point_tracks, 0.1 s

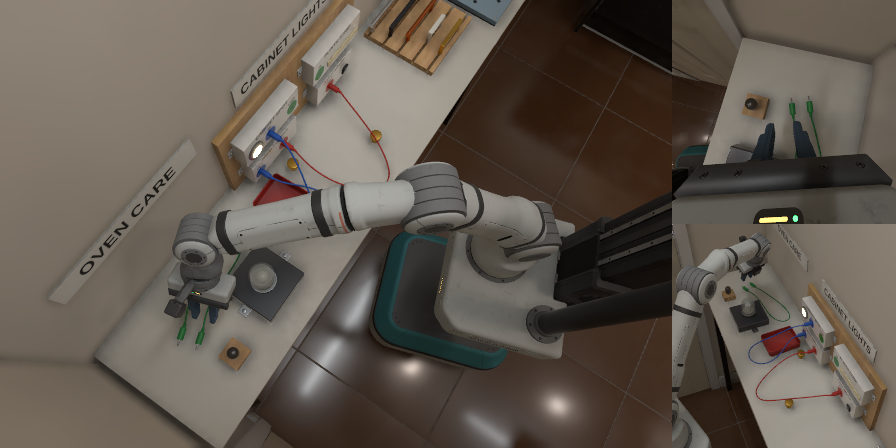R -258 177 896, -16 68 72, -97 -25 2, 26. Base. Camera 1036, 6 -31 -95
0: (200.9, 276.7, 0.811)
1: (215.0, 316.1, 0.896)
2: (192.8, 310.1, 0.897)
base: (0.000, 0.000, 0.000)

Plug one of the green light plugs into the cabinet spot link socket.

0: (191.7, 291.7, 0.833)
1: (206.1, 328.9, 0.918)
2: (184.3, 323.2, 0.919)
base: (0.000, 0.000, -0.001)
